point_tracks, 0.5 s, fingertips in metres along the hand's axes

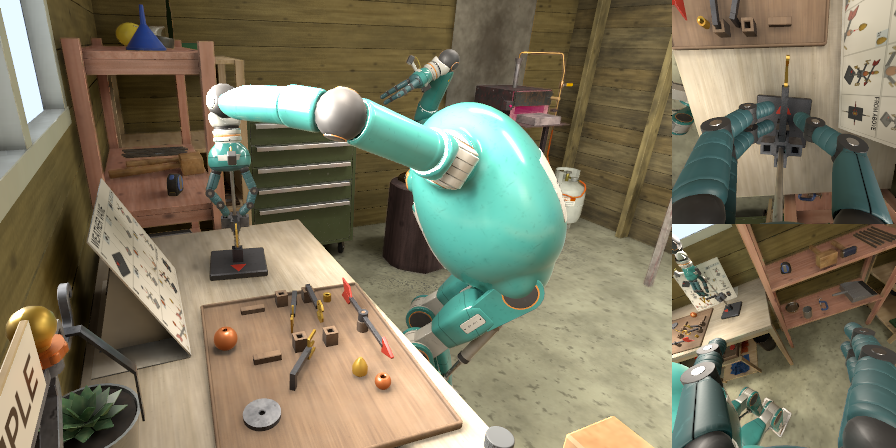R 192 -431 1515, -83 55 -9, -22 -17 96, 126, tips 0 -75 146, 12 74 147, -12 74 147. L -228 -33 1003, 5 98 20, -97 10 -23, 21, tips 0 19 145, 12 -18 146, -12 -18 146. Base. Camera 525, 2 -93 -37
0: (420.7, 76.9, 1.526)
1: (399.6, 93.1, 1.445)
2: (384.9, 97.6, 1.585)
3 thumb: (0.000, -0.075, 0.146)
4 index: (0.012, 0.074, 0.147)
5 middle: (-0.012, 0.074, 0.147)
10: (228.1, 154.1, 0.980)
11: (224.1, 209.0, 0.999)
12: (242.6, 207.4, 1.008)
13 thumb: (0.000, 0.019, 0.145)
14 index: (0.012, -0.018, 0.146)
15 middle: (-0.012, -0.018, 0.146)
base: (0.000, 0.000, 0.000)

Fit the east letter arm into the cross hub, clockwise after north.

0: (420.8, 76.9, 1.525)
1: (399.7, 93.1, 1.444)
2: (385.0, 97.6, 1.585)
10: (251.5, 145.4, 0.922)
11: (232.2, 201.3, 0.924)
12: (249.3, 203.2, 0.952)
13 thumb: (0.000, 0.020, 0.145)
15 middle: (-0.012, -0.019, 0.146)
